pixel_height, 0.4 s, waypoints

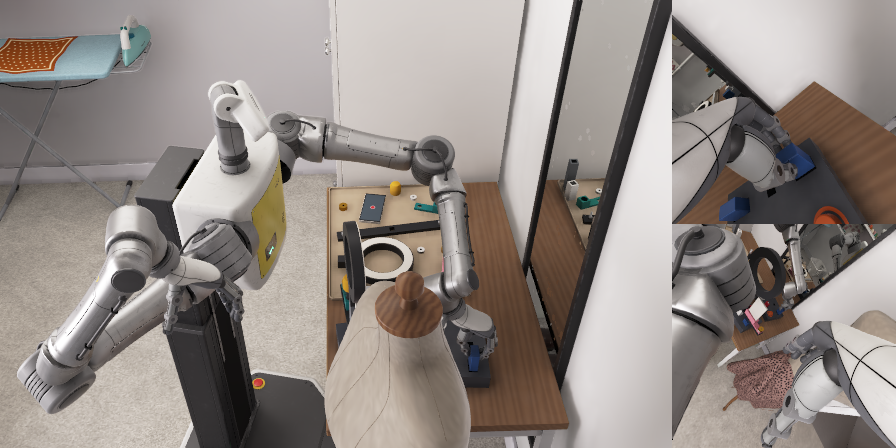R -281 945 844, -8 97 -21, 88 17 45, 104, tips 9 -10 133, 25 112 135, 7 113 135, -11 113 131. L 302 1415 1122, 1 100 1, -100 0 8, 16, tips 16 -34 134, 26 -67 135, 7 -66 135, -11 -46 60. Base. Camera 1515, -2 65 76, 100 4 0

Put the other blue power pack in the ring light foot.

Rt500500500i500500500m500500500r500500500 L473354091500500500485t501483495i499508497m500509496r500500500 B500500500
